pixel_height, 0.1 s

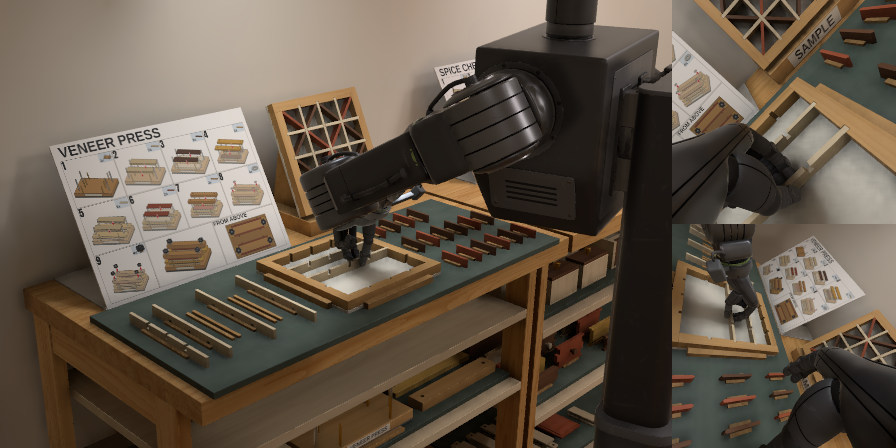R 238 542 1757, 0 100 0, -100 0 2, 81, tips 13 -11 103, 20 89 104, 5 90 105, -9 33 56, -18 32 50. L 44 669 1608, 3 100 -7, 67 -8 -74, 5, tips 12 -31 105, 18 -49 105, 4 -48 104, -8 -34 56, -18 -33 50. Base. Camera 705, 0 35 94, 100 0 0

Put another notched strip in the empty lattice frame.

R456168163t500500500i500500500r500500500l500500500 L358253044500500500503t500502500i500499500m500499500r500500500l500500500 B500500500
